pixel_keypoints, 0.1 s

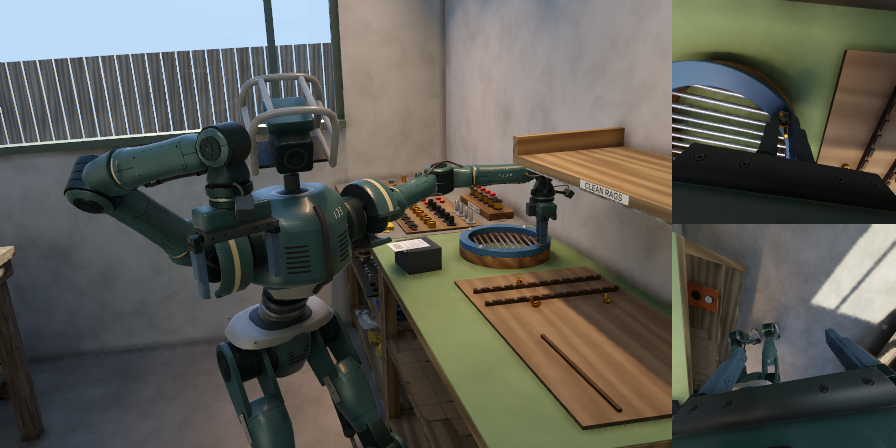R -148 85 838, 7 96 28, -80 22 -56, 110. L 624 45 1639, 8 96 28, -4 29 -96, 14. Base. Camera 623, -7 -96 -28

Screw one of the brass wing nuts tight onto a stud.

R395469500 L704464500702522505704519495 B500500500
